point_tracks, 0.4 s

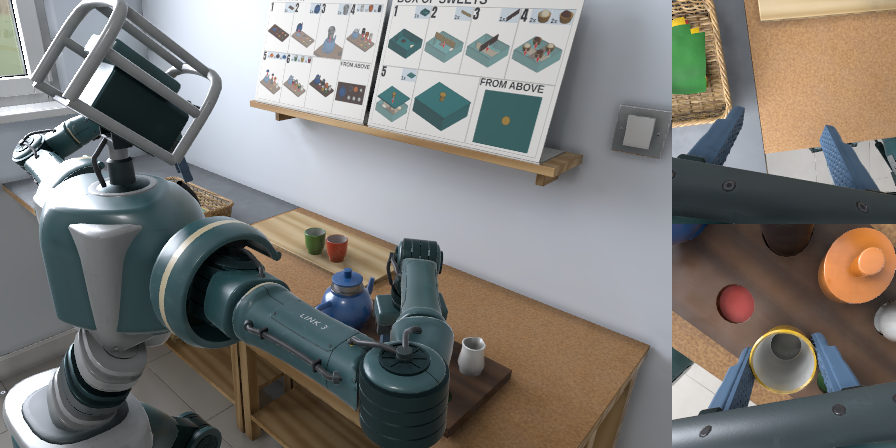R 118 223 910, -3 81 58, 100 -3 9, 55. L -380 -130 1312, 23 84 49, 45 35 -82, 77. Base. Camera 631, 1 -92 -40
0: (410.5, 301.6, 0.841)
1: (381.4, 353.0, 0.907)
2: (424.0, 350.6, 0.914)
10: (164.2, 126.3, 1.253)
11: (187.0, 176.6, 1.272)
12: (178.7, 166.0, 1.352)
base: (0.000, 0.000, 0.000)

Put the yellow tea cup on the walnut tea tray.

0: (410.2, 305.4, 0.843)
1: (384.8, 356.2, 0.910)
2: (420.2, 354.2, 0.916)
